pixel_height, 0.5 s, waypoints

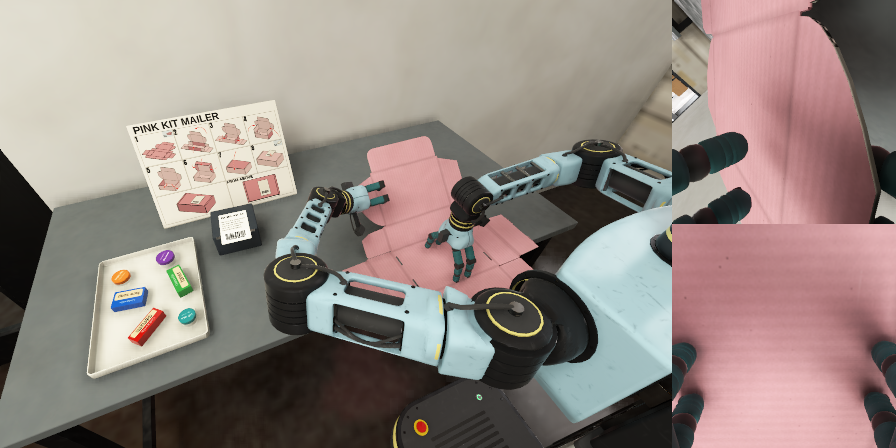R 302 686 559, 0 100 0, 40 0 -92, 107, tips 18 -62 131, 19 62 131, -19 62 131, -19 -62 131. L 112 585 695, 67 41 62, -69 66 30, 37, tips 19 27 111, 19 -26 111, -19 -26 111, -19 26 111. Base. Camera 701, 0 70 71, 100 0 0

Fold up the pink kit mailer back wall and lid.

R445260004499500500499t500498500i500498501m500498501r500503501 L374197109494495499500t500499499i500500500m500500500r500500500 B500500500
